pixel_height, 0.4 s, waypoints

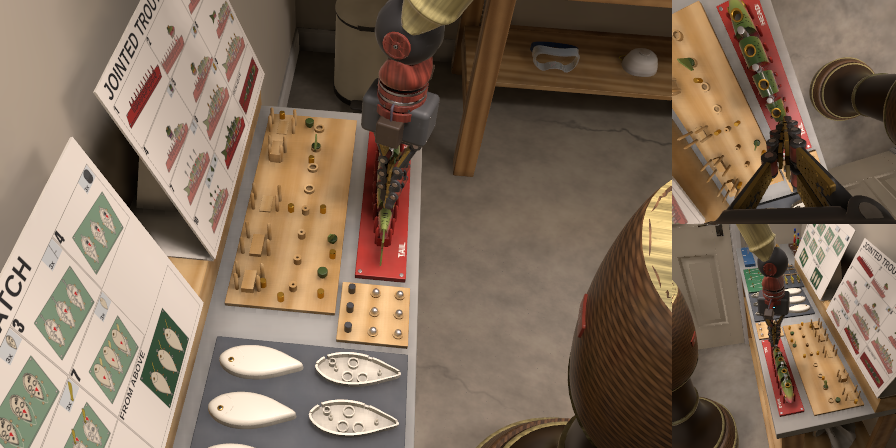R 98 756 721, 0 100 0, 91 0 -41, 0. Base. Camera 852, 2 76 65, 100 -2 0

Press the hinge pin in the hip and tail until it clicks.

R389198077500499500501 B500500500
